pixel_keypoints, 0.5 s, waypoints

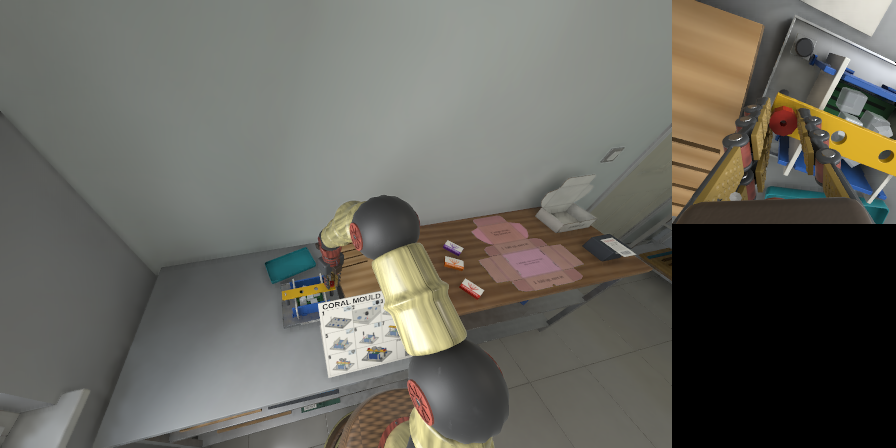R -19 246 980, 0 71 70, -78 44 -44, 25. Base. Camera 1834, 0 -72 -70

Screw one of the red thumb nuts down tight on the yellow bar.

R494561501500580502489591499 B500500500
